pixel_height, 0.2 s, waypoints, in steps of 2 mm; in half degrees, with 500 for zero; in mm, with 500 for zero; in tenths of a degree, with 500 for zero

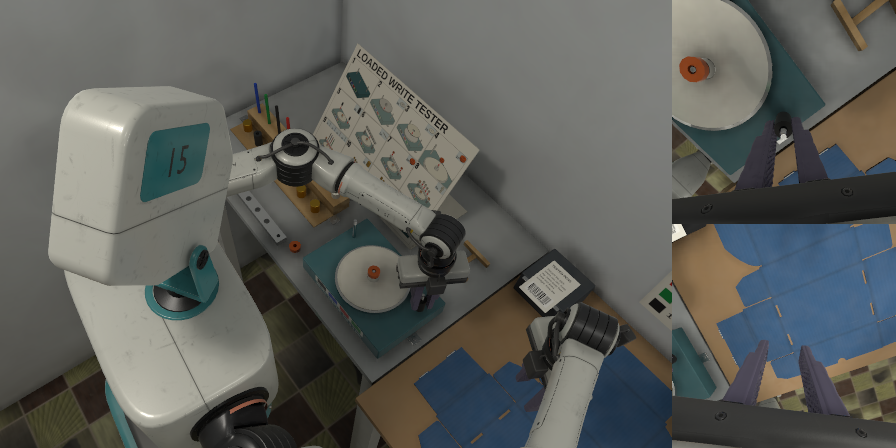R 347 956 305, 0 100 1, 11 1 -99, 40. L 204 1089 534, 0 100 0, 99 0 11, 20. Base. Camera 1997, 2 83 56, 100 -2 0

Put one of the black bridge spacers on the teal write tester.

R528390520 L420303449500500500495
